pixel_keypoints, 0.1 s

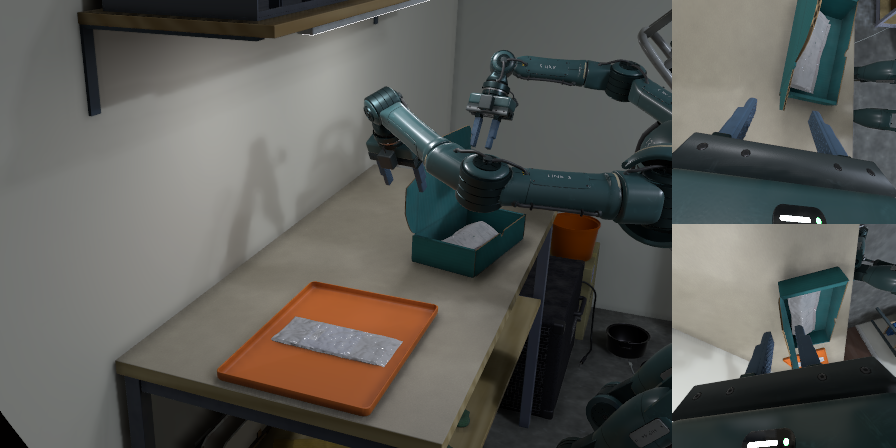R 367 -204 2009, -27 96 -5, 83 20 -53, 31. L 149 -91 1718, 27 69 67, 82 20 -54, 73. Base. Camera 738, 1 -93 -36

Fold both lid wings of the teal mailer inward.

R653325500633390499648394501 L558386510581452516560445504 B500500500
